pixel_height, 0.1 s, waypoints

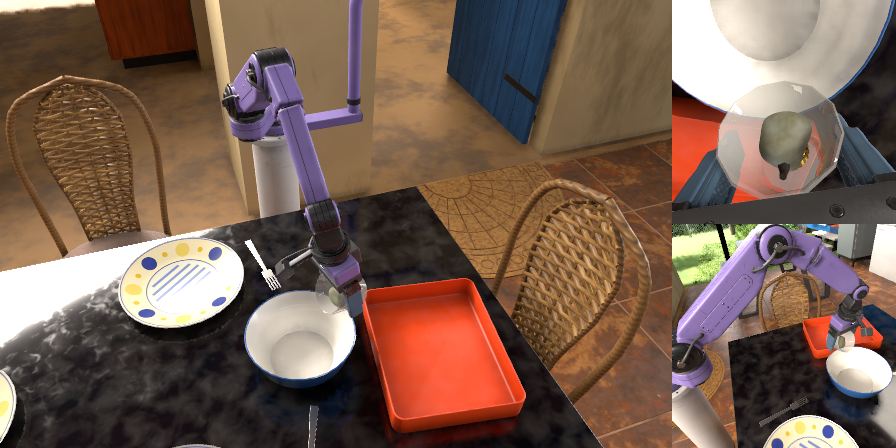R 12 787 694, 16 98 10, -53 0 85, 77. Camera 918, 0 66 75, 100 0 0

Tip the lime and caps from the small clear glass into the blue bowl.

R337297128514500479490
